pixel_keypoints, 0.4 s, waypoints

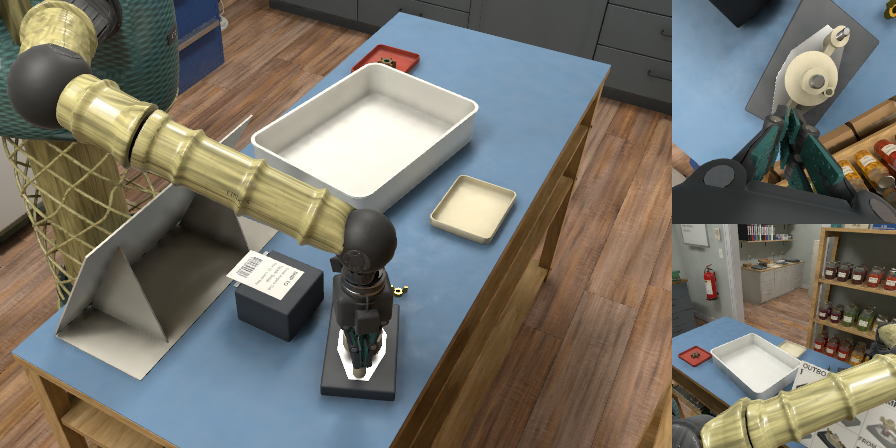R 38 195 1133, 0 75 67, 99 -10 12, 3. Base. Camera 989, 0 -75 -67

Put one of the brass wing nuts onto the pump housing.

R525610500517687502529687499 B500500500
